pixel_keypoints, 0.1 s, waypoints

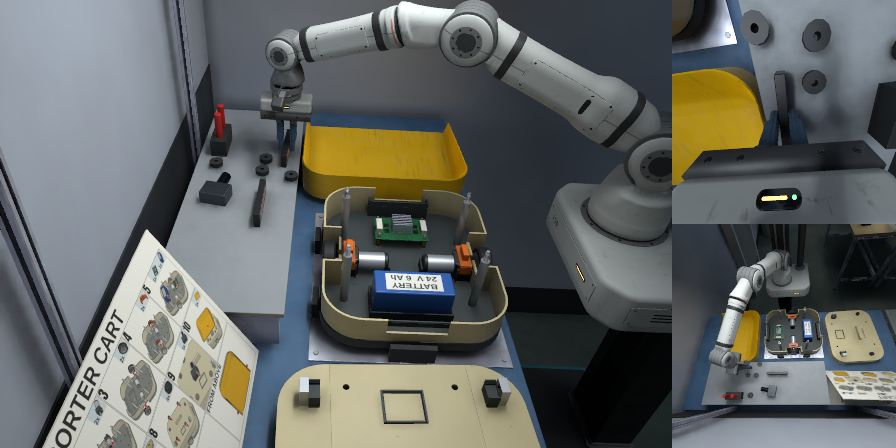R -114 -185 1263, -5 78 63, -100 -7 0, 14. Base. Camera 769, 6 -77 -63

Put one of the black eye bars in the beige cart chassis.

R450309499455381500446379500 B500500500
